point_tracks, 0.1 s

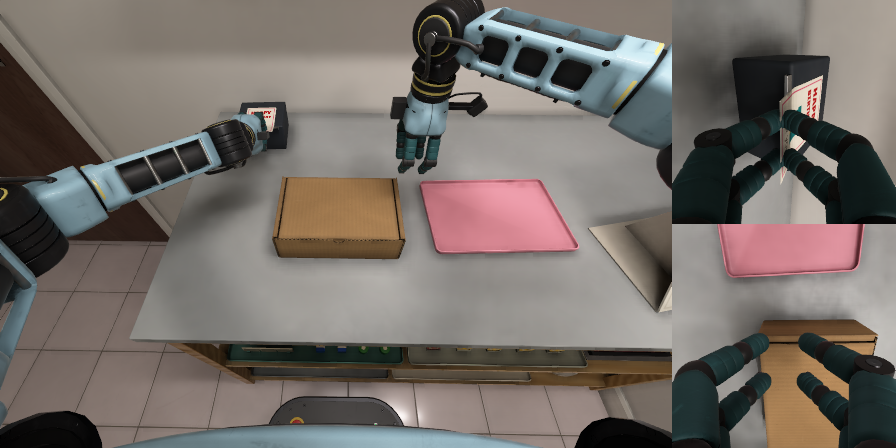R 141 -120 550, 0 57 82, -2 82 -57, 22, tips 19 -19 131, 19 19 131, -19 19 131, -19 -19 131. L -195 -227 717, -2 -39 92, -2 -92 -39, 0, tips 19 5 129, 19 -5 130, -19 -5 130, -19 5 130. Base. Head 1 55. Camera 1341, 0 -57 -82
0: (426.6, 100.1, 0.451)
1: (408.8, 151.3, 0.562)
2: (411.7, 166.8, 0.537)
3: (0.019, -0.019, 0.131)
4: (0.019, 0.019, 0.131)
5: (-0.019, 0.019, 0.131)
6: (-0.019, -0.019, 0.131)
10: (242.0, 135.6, 0.606)
11: (254.7, 125.5, 0.713)
12: (255.7, 134.0, 0.721)
13: (0.019, 0.005, 0.129)
14: (0.019, -0.005, 0.130)
15: (-0.019, -0.005, 0.130)
16: (-0.019, 0.005, 0.130)
base: (0.000, 0.000, 0.000)
head: (0.010, 0.954)

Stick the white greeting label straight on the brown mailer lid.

0: (427.2, 100.1, 0.448)
1: (409.1, 151.5, 0.558)
2: (412.1, 167.3, 0.534)
4: (0.019, 0.020, 0.131)
10: (233.4, 116.7, 0.554)
11: (248.9, 111.8, 0.663)
12: (249.9, 121.1, 0.670)
13: (0.019, -0.017, 0.115)
14: (0.019, 0.028, 0.104)
15: (-0.019, 0.029, 0.104)
16: (-0.019, -0.029, 0.103)
base: (0.000, 0.000, 0.001)
